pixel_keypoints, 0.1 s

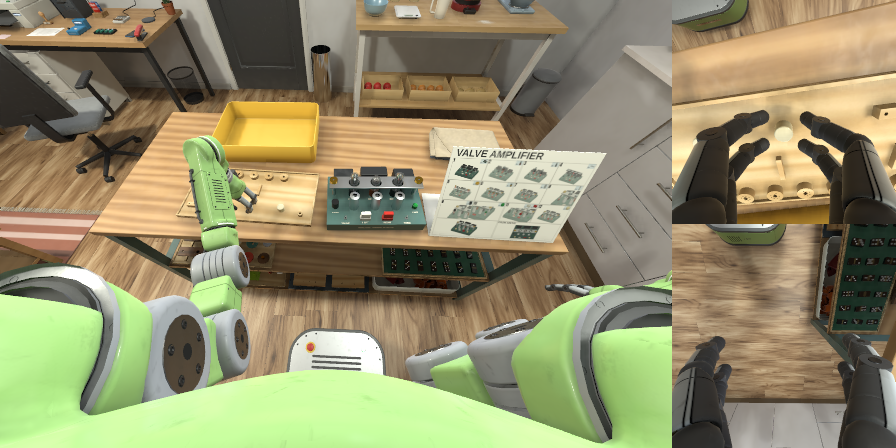R 601 236 571, 0 52 86, 1 -86 52, 126, tips 18 -74 147, 18 74 147, -18 74 147, -18 -74 147. L -332 -69 799, 2 45 90, -97 -22 13, 34, tips 18 25 146, 18 -25 146, -18 -25 147, -18 25 147. Base. Camera 1479, 0 -52 -86

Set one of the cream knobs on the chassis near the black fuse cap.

R784623500i500500500m500500500r500500500 L394445520401471518417476516t500500500i500500500m500500500r500500500 B500500500
